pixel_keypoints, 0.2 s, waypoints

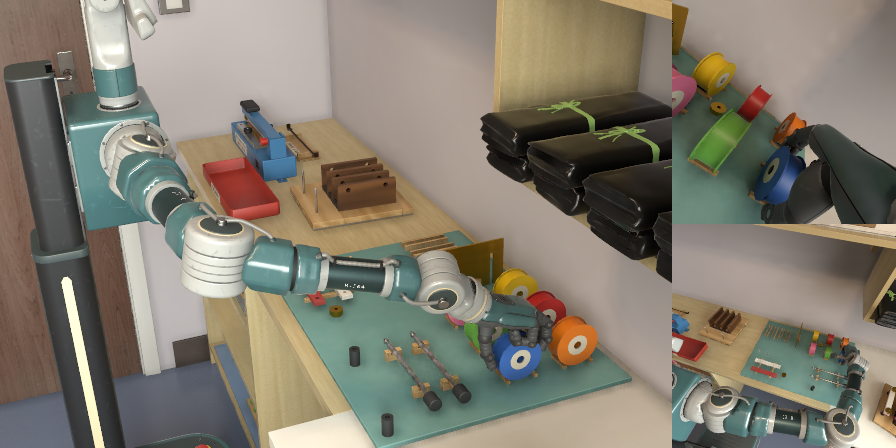R 286 205 1366, 24 85 47, 91 -37 19, 71, tips 15 5 125, 24 91 126, 6 91 125, -9 40 59, -21 39 53. Base. Camera 833, -4 -90 -43

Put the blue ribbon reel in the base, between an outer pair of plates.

R667548480657656482699627480t500510500i499494500m500494499r499501498l500501499 B500500500
